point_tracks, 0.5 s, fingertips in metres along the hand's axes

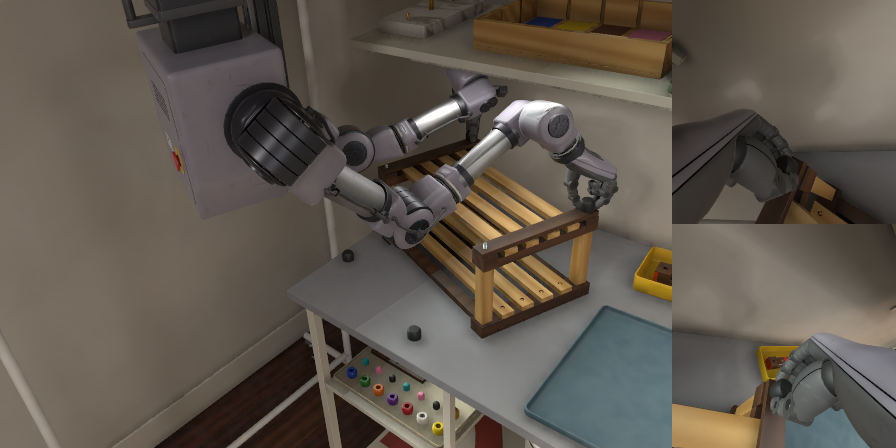R 504 -45 1262, 10 83 54, 99 -15 5, 21, tips 14 29 124, 22 64 125, 5 66 125, -11 40 60, -27 38 55. L 344 -227 1577, 11 84 54, -19 55 -81, 21, tips 16 -29 124, 22 -64 125, 5 -65 125, -11 -40 60, -27 -38 55. Base. Camera 924, -11 -84 -54
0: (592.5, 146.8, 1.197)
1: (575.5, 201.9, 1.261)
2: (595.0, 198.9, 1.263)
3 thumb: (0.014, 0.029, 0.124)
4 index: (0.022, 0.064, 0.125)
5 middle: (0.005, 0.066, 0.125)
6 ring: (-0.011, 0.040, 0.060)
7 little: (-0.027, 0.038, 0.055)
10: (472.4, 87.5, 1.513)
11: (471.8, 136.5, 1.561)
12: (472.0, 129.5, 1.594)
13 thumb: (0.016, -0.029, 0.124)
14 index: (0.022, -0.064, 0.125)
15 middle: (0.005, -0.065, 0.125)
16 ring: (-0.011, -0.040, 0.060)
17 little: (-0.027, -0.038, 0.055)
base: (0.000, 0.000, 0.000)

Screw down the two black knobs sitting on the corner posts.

0: (593.3, 146.3, 1.198)
1: (580.8, 197.9, 1.272)
2: (592.0, 202.5, 1.253)
3 thumb: (0.017, 0.048, 0.118)
4 index: (0.021, 0.054, 0.122)
5 middle: (0.005, 0.056, 0.122)
6 ring: (-0.011, 0.041, 0.057)
7 little: (-0.027, 0.039, 0.053)
10: (471.6, 87.7, 1.513)
11: (466.5, 134.3, 1.575)
12: (475.7, 132.0, 1.580)
13 thumb: (0.016, -0.046, 0.119)
14 index: (0.021, -0.057, 0.123)
15 middle: (0.005, -0.056, 0.122)
16 ring: (-0.011, -0.041, 0.057)
17 little: (-0.027, -0.039, 0.052)
